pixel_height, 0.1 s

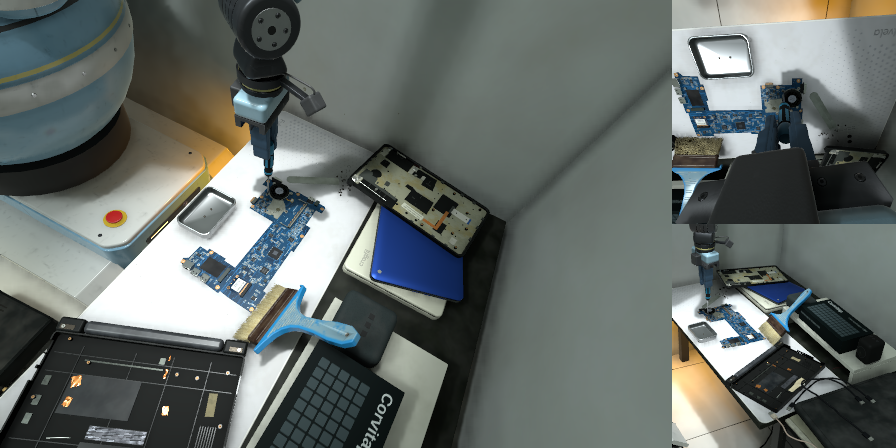R -47 453 449, 4 100 -1, 32 0 95, 17. Camera 595, 14 82 55, 99 -17 0

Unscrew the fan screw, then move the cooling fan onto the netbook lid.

R265144144500554500483
